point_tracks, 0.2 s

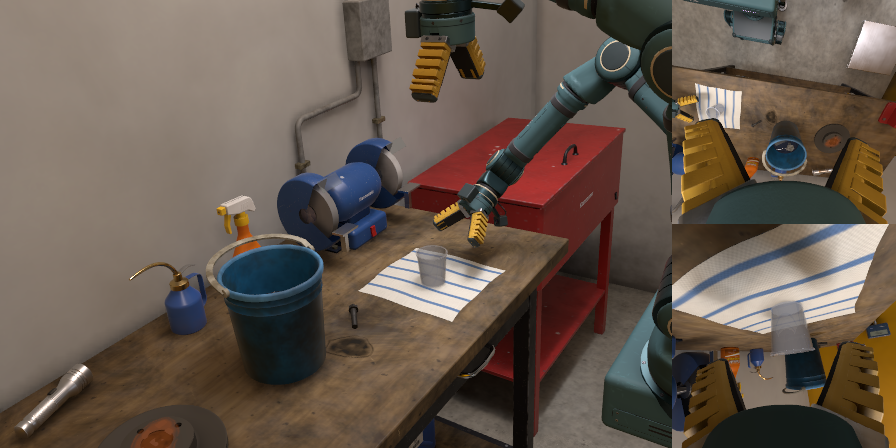R 267 24 1491, -62 78 -12, 54 30 -79, 81. L 154 -183 895, 11 90 41, -61 39 -69, 87. Camera 758, -11 -90 -41
0: (484.7, 192.4, 1.506)
1: (438.7, 226.6, 1.531)
2: (469.0, 240.7, 1.452)
10: (445.5, -4.7, 0.845)
11: (428.5, 98.2, 0.858)
12: (467.5, 78.7, 0.932)

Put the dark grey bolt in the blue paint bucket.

0: (491.8, 183.2, 1.509)
1: (445.9, 217.7, 1.534)
2: (476.6, 231.1, 1.455)
10: (445.4, -4.6, 0.845)
11: (428.3, 98.3, 0.858)
12: (467.5, 78.7, 0.932)
